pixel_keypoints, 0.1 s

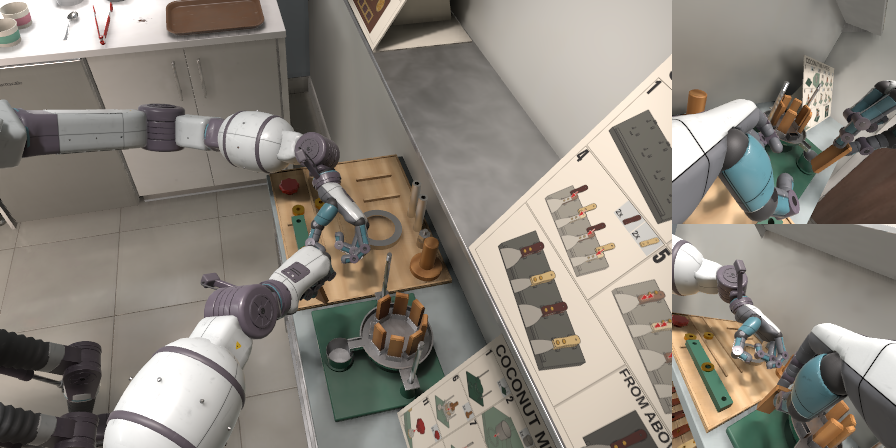R -39 118 1011, 20 38 90, 65 -74 17, 0, tips 21 44 153, 24 69 155, 9 56 79. L -9 77 1121, -32 94 -10, -93 -28 24, 21, tips 24 -30 134, 25 -87 135, 9 -55 91. Base. Camera 1027, 2 -65 -76

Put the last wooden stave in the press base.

R475559501487600497494591495t501510497i502490496m500500500 L522454500500528532517536531t500500500i500500500m500500501 B500500500
